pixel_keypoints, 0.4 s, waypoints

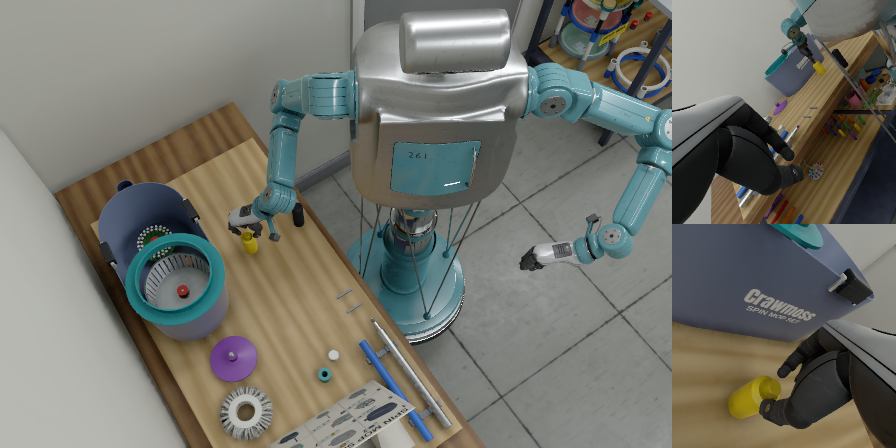R -245 25 1870, 1 46 89, -99 -13 8, 19, tips 15 23 124, 15 70 125, 7 44 74. L 479 107 1701, -32 45 83, 94 7 32, 2, tips 15 -34 124, 16 -59 125, 6 -44 74. Base. Camera 1775, -2 -46 -89

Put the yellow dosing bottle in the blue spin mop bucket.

R404484503416515503405513503t500506500i500497500m500500500 L718532500695563501685562499t500500500i500500500m500500500 B500500500
